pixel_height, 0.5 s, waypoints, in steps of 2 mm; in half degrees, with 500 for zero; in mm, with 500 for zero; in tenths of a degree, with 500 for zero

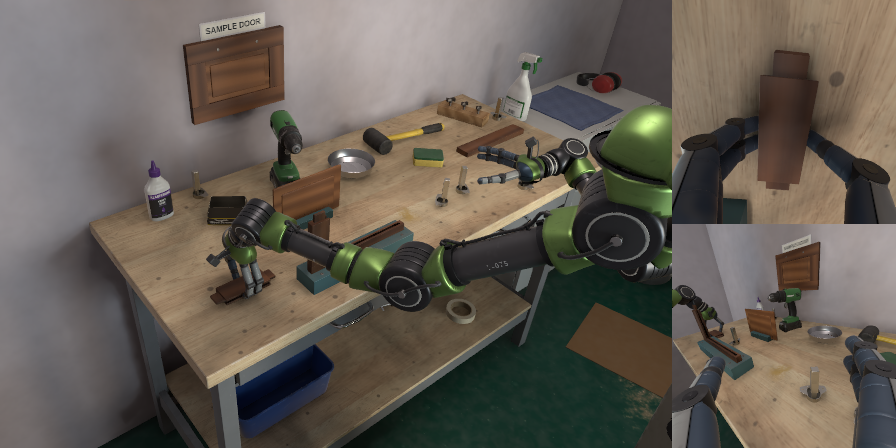R 420 786 1347, -98 10 19, 19 -1 98, 126, tips 0 -75 146, 12 74 147, -12 74 147. L -182 943 1032, 0 100 0, -63 0 78, 43, tips 0 29 144, 12 -30 146, -12 -30 146. Base. Camera 1859, 2 59 81, 100 -4 0

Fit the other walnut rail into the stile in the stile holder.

L242267483501501501485t500467487i500528491m500528491 B500500500
